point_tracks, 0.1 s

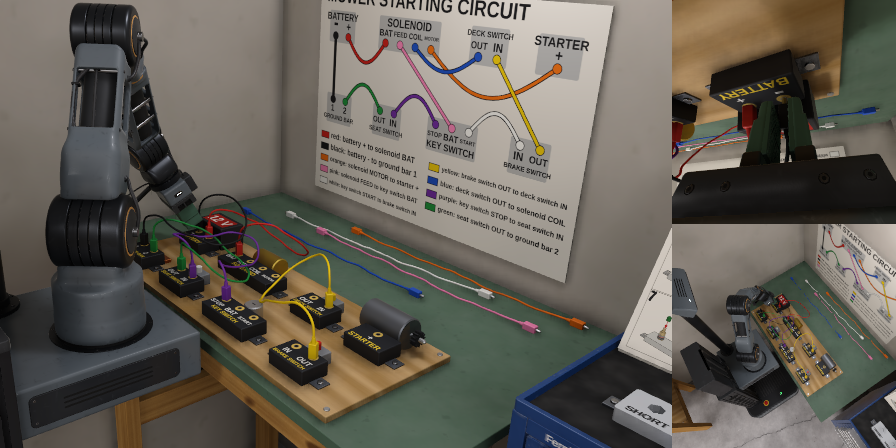R -317 -12 1503, 38 75 54, -52 -31 79, 12. Base. Camera 1448, 4 -94 -35
0: (161.5, 174.3, 1.437)
1: (192.3, 220.0, 1.490)
2: (187.1, 215.5, 1.515)
base: (0.000, 0.000, 0.000)

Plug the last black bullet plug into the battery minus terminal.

0: (161.5, 178.1, 1.439)
1: (191.1, 222.8, 1.496)
2: (187.9, 220.0, 1.512)
